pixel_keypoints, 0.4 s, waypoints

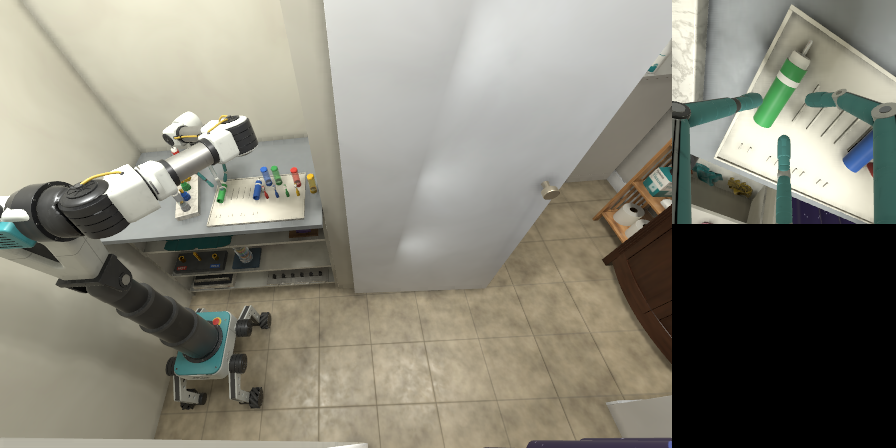R -516 -175 1330, 10 66 75, 99 -9 -6, 52, tips 0 -33 199, 28 16 199, -28 16 199. Base. Camera 998, -9 -58 -81

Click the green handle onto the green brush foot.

R377420532379452531396449530t500500500i499500500m500500500 B500500500
